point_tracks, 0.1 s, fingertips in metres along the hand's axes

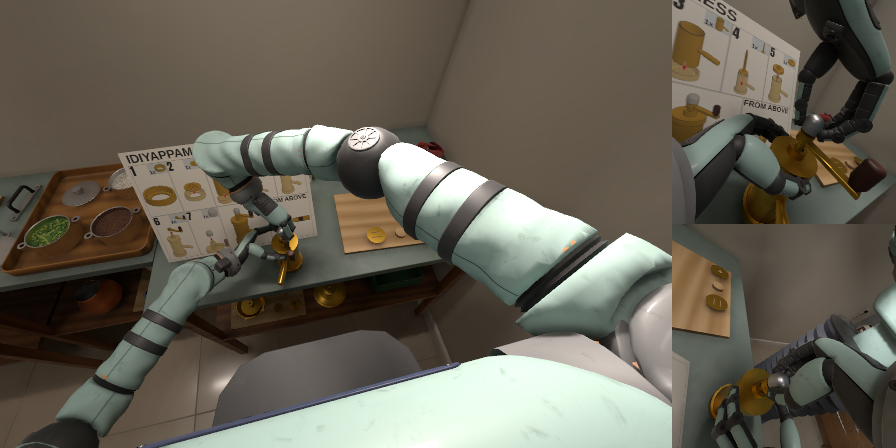R -124 18 584, -1 56 83, 81 49 -32, 15, tips 12 25 104, 21 52 105, 5 53 105. L -130 48 629, 93 12 34, 10 82 -56, 57, tips 13 -4 104, 21 -75 105, 5 -72 105. Base. Head -13 54. Camera 662, 1 -56 -83
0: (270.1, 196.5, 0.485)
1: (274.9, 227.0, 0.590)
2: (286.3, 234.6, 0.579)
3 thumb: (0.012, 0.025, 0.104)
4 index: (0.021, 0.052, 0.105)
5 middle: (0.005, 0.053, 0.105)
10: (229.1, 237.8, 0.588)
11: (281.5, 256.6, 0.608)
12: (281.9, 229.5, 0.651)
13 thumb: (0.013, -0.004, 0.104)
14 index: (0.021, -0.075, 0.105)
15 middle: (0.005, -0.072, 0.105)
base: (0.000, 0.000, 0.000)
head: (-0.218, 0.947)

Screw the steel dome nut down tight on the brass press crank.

0: (270.4, 196.9, 0.485)
1: (279.2, 227.8, 0.589)
2: (282.5, 234.4, 0.579)
3 thumb: (0.014, 0.034, 0.102)
4 index: (0.020, 0.048, 0.104)
5 middle: (0.005, 0.048, 0.104)
10: (229.5, 238.2, 0.588)
11: (282.0, 254.3, 0.612)
12: (282.3, 232.4, 0.647)
13 thumb: (0.012, -0.019, 0.103)
14 index: (0.018, -0.063, 0.105)
15 middle: (0.006, -0.064, 0.104)
